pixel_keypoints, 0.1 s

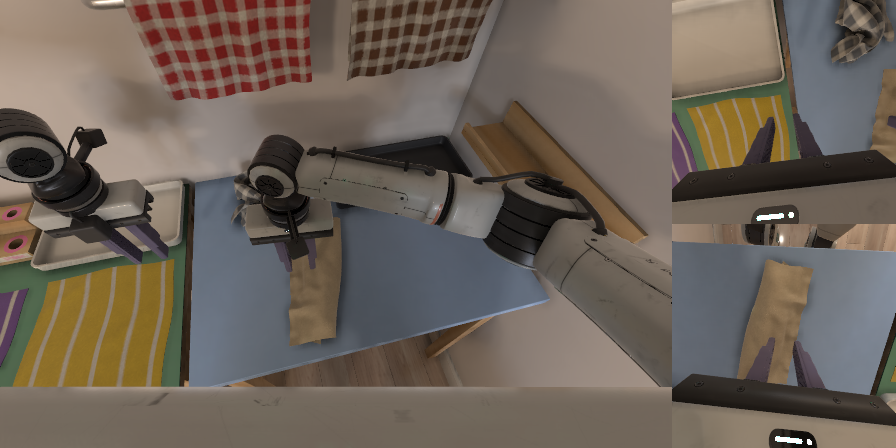R -70 76 583, 1 57 82, -99 11 -7, 34. L -338 52 537, -1 52 85, 98 -18 12, 34. Base. Head 0 56. Camera 576, 0 -56 -83

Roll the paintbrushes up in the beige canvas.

R455494527475543524449547524 L271488500329537500298546500 B500500500
